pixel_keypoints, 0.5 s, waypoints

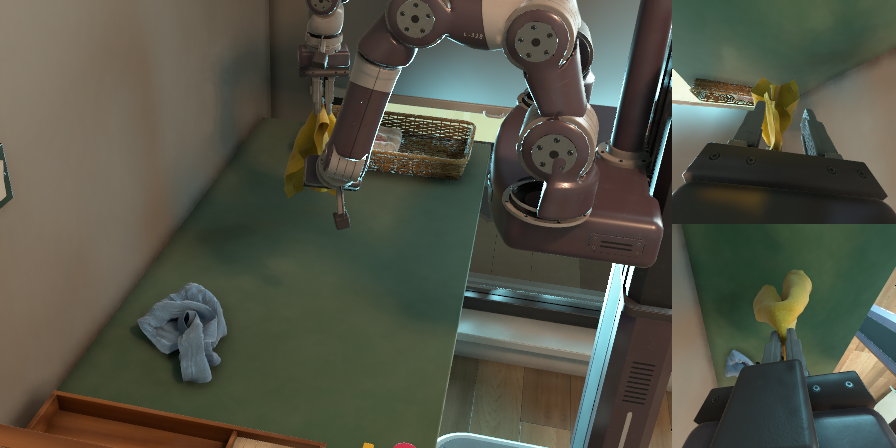R -27 -229 1652, -3 85 53, 99 -4 12, 10. L -22 -76 1539, -17 12 98, -98 -9 -16, 51. Base. Camera 1744, 2 -85 -53

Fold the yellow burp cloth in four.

R486238499478325500491326499 L496420504472427507510426503 B500500500
